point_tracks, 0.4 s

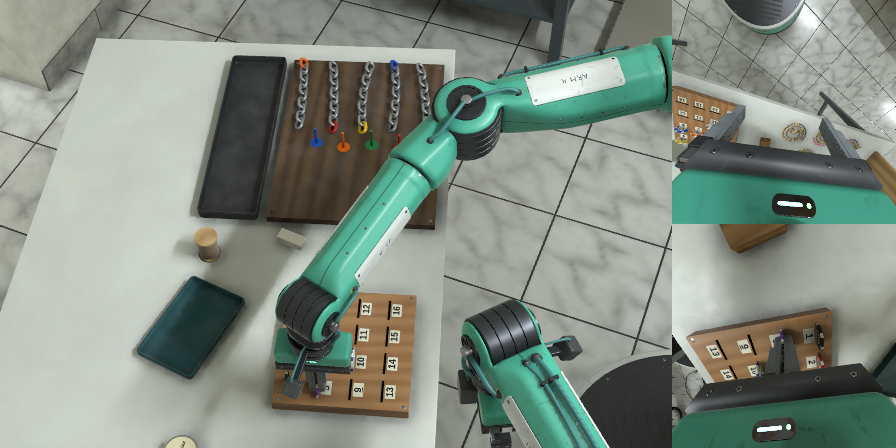R -28 246 1624, 5 60 80, -99 -6 10, 2. L 203 256 1373, 6 60 79, 6 79 -61, 110. Camera 1476, -6 -61 -79
0: (311.7, 341.6, 1.529)
1: (323.9, 381.8, 1.623)
2: (309.9, 380.8, 1.626)
10: (495.2, 373.5, 1.278)
11: (496.9, 464.4, 1.334)
12: (482.2, 374.7, 1.413)

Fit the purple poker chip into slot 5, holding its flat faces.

0: (312.4, 341.4, 1.529)
1: (330.2, 382.2, 1.623)
2: (304.7, 380.3, 1.627)
10: (495.2, 373.3, 1.278)
11: (496.9, 464.3, 1.334)
12: (482.1, 374.6, 1.413)
